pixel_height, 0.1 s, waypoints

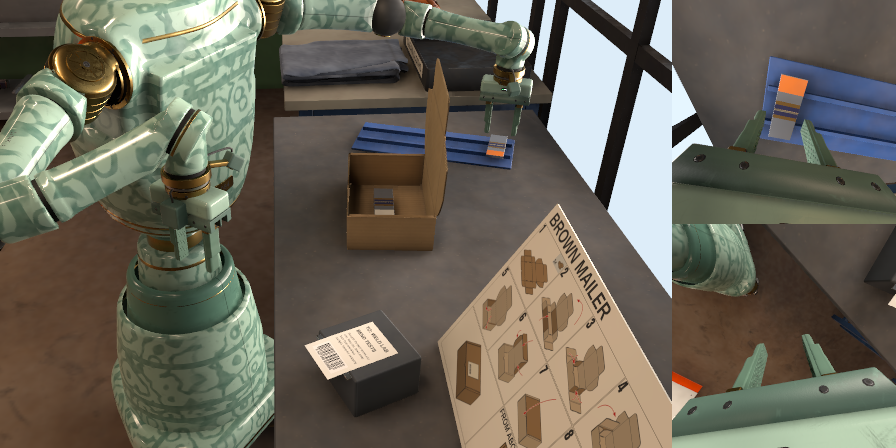R -210 633 865, 0 100 -1, 86 0 -51, 50. L 389 728 1509, 0 100 -1, -96 1 29, 51. Base. Camera 794, 0 55 83, 100 0 0

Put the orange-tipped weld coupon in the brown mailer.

R196256161500501500500 L497140033 B500500500
